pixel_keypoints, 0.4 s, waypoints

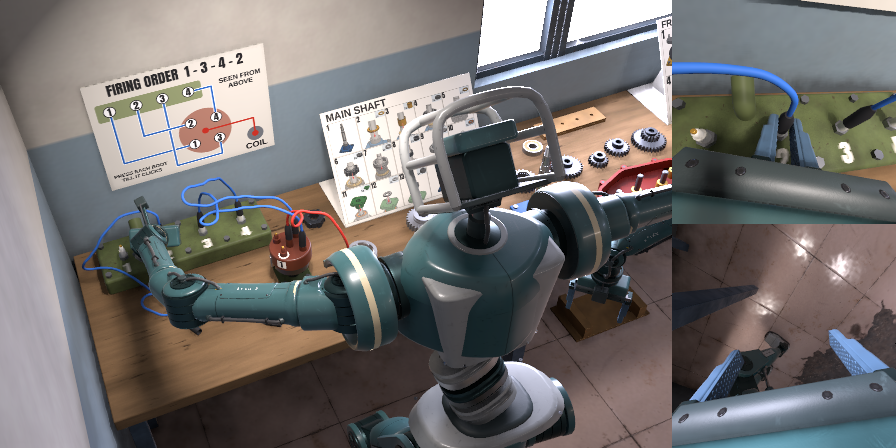R 621 206 1915, 3 71 70, 92 25 -30, 110. L -425 23 1934, -9 -8 99, 99 -9 9, 16. Base. Camera 2211, -3 -71 -70

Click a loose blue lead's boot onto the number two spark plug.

R766577500 L319516498330510498321511498 B500500500
